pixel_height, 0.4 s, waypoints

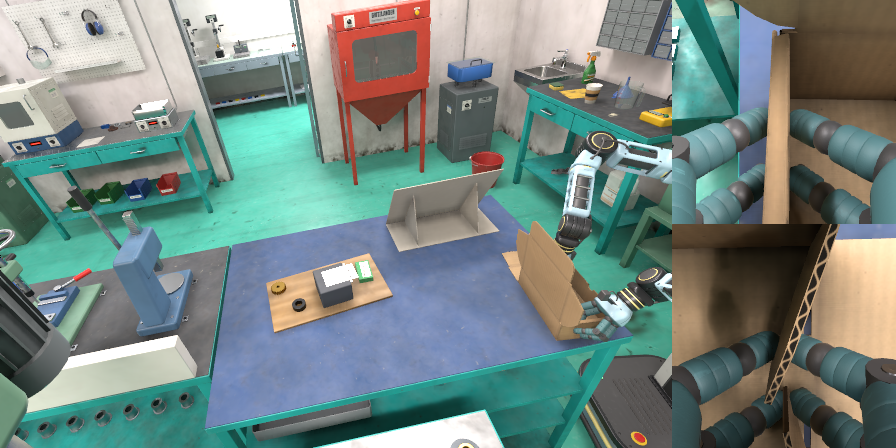R 581 918 830, -18 98 0, -4 -1 100, 0, tips 19 -9 128, 19 5 127, -19 9 128, -19 -4 127. L 573 900 619, -74 67 -5, -6 1 100, 4, tips 19 8 126, 19 -12 128, -19 -12 128, -19 9 127. Base. Camera 936, -8 58 81, 99 13 0

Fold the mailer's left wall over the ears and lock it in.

R542281005500501499500t499510496i500487494m500483493r500511495 L575331026500503507496t500502501i500507497m500507498r500497498 B500500500
